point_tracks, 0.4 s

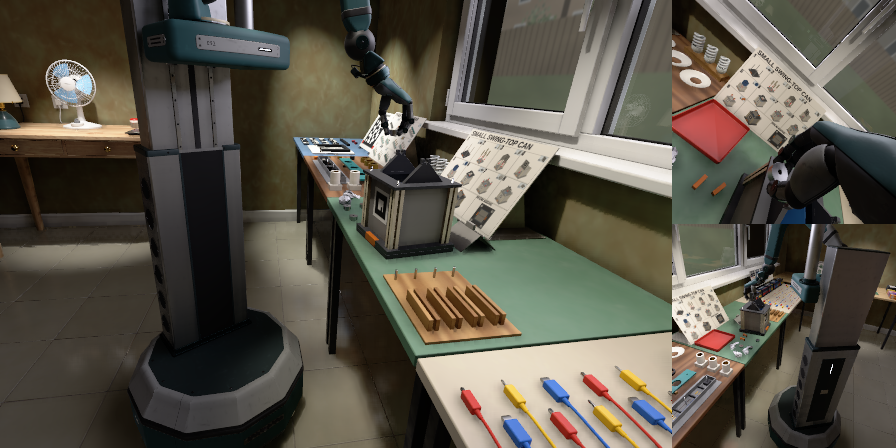R 159 -258 979, -5 93 36, 99 0 13, 18, tips 15 30 124, 24 64 125, 6 61 124. Base. Camera 1095, 5 -93 -36
0: (397.4, 83.1, 0.935)
1: (385.9, 129.4, 0.977)
2: (399.0, 129.9, 0.982)
3: (0.015, 0.030, 0.124)
4: (0.024, 0.064, 0.125)
5: (0.006, 0.061, 0.124)
base: (0.000, 0.000, 0.000)

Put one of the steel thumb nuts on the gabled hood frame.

0: (427.6, 83.6, 0.865)
1: (416.6, 133.6, 0.908)
2: (425.4, 134.0, 0.908)
3: (0.017, 0.044, 0.120)
4: (0.023, 0.056, 0.123)
5: (0.006, 0.057, 0.123)
